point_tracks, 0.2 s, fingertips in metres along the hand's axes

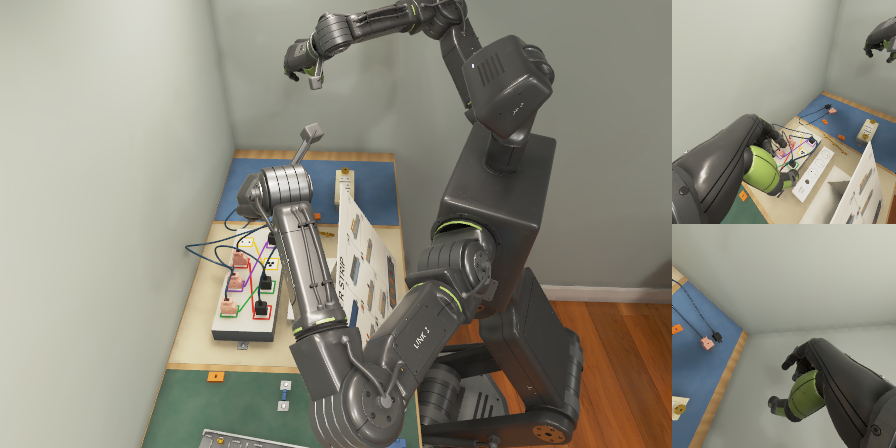R -73 -365 1189, 17 20 96, -95 -23 22, 29, tips 15 16 124, 15 77 125, 6 44 75, -10 41 65, -21 39 59. L -101 -33 860, 27 33 91, 85 35 -38, 23, tips 15 -21 124, 15 -74 126, 6 -43 75, -9 -40 66, -21 -39 59. Base. Camera 1768, 1 -72 -70
0: (293.8, 52.4, 1.074)
1: (315.2, 80.1, 1.184)
2: (297.1, 76.9, 1.195)
3 thumb: (0.015, 0.016, 0.124)
4 index: (0.015, 0.077, 0.125)
5 middle: (0.006, 0.044, 0.075)
6 ring: (-0.010, 0.041, 0.065)
7 little: (-0.021, 0.039, 0.059)
10: (251.5, 177.8, 0.751)
11: (289.2, 209.1, 0.852)
12: (270.2, 201.1, 0.868)
13 thumb: (0.015, -0.021, 0.124)
14 index: (0.015, -0.074, 0.126)
15 middle: (0.006, -0.043, 0.075)
16 ring: (-0.009, -0.040, 0.066)
17 little: (-0.021, -0.039, 0.059)
base: (0.000, 0.000, 0.000)

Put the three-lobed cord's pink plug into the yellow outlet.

0: (294.1, 52.5, 1.070)
1: (315.4, 80.1, 1.181)
2: (297.3, 76.9, 1.191)
4 index: (0.015, 0.078, 0.125)
6 ring: (-0.010, 0.041, 0.066)
10: (251.8, 179.0, 0.749)
11: (289.5, 210.0, 0.850)
12: (270.6, 202.0, 0.866)
14 index: (0.015, -0.073, 0.126)
16 ring: (-0.010, -0.040, 0.066)
base: (0.012, -0.039, -0.022)
